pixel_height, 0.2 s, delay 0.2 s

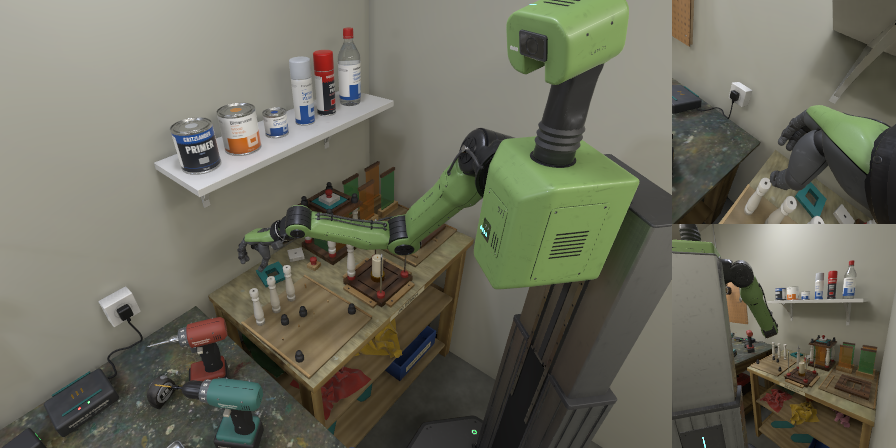R -278 775 901, -29 96 -5, -84 -22 50, 41, tips 14 19 124, 24 75 126, 6 75 125, -10 40 66. Base. Camera 1067, -3 58 81, 100 5 0

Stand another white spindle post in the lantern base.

R271261227500522479500t500500500m500500500r500500500 B500500500
